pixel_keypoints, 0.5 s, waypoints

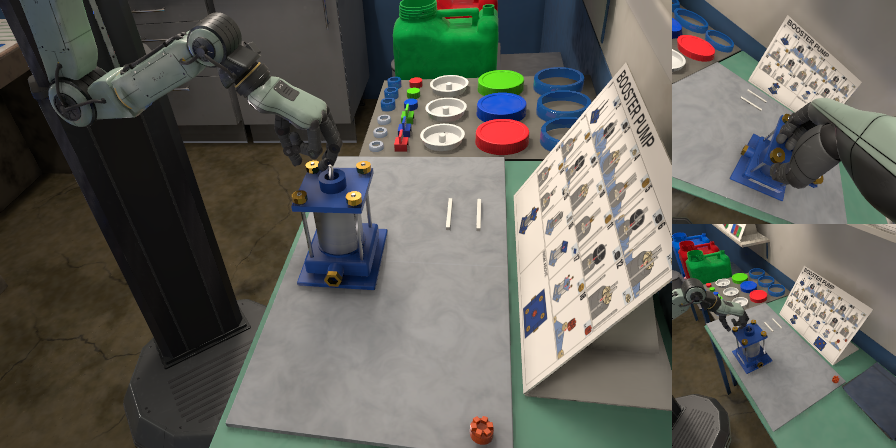R -47 -123 1036, 12 78 62, 95 9 -31, 35, tips 19 29 149, 31 83 150, 8 83 150, -13 49 79. Base. Camera 1548, -13 -78 -61

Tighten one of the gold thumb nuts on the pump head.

R475294436472391435500388447t500500500i500500500m500500500r500500500 B500500500
